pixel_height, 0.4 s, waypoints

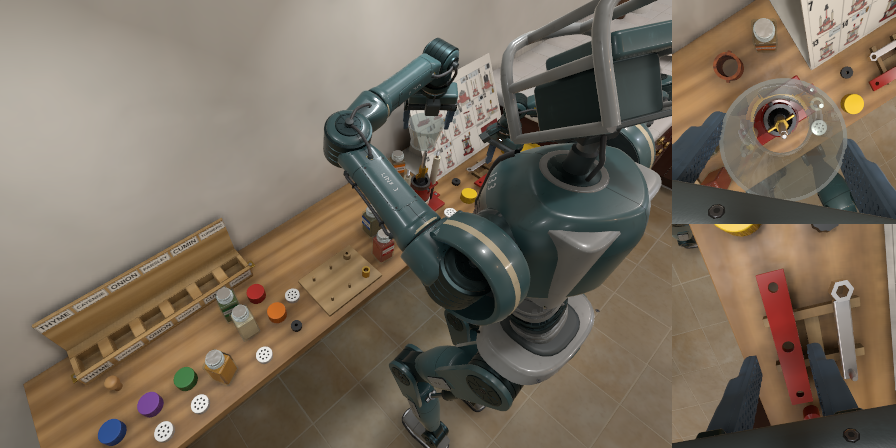R 486 832 958, 0 100 0, -61 0 79, 40. L 211 591 845, 3 97 25, 100 -1 -9, 93. Base. Camera 905, -3 76 65, 100 4 0

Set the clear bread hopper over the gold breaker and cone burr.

R494162074 L428127309500500501498 B500500500
